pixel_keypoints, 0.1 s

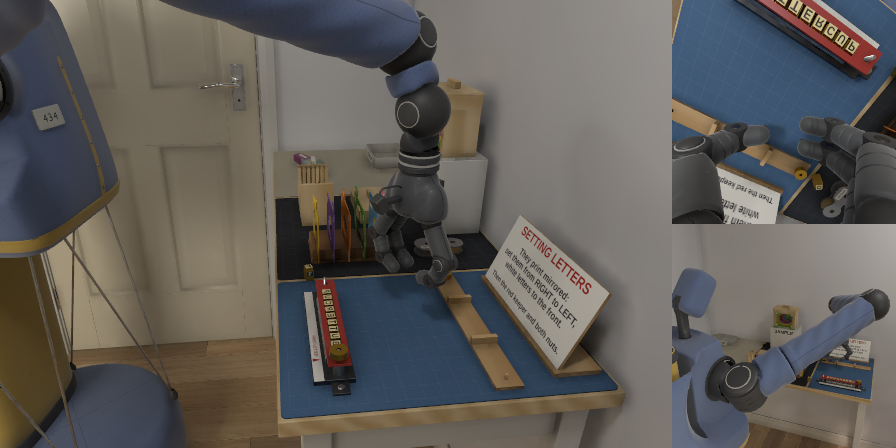R 120 82 813, 0 91 41, -54 -35 76, 33, tips 0 -29 159, 15 27 160, -15 28 160. Base. Camera 481, 0 -91 -41

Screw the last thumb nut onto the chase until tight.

R584468520592575526567562510t500500500i500500500m500500500 B500500500
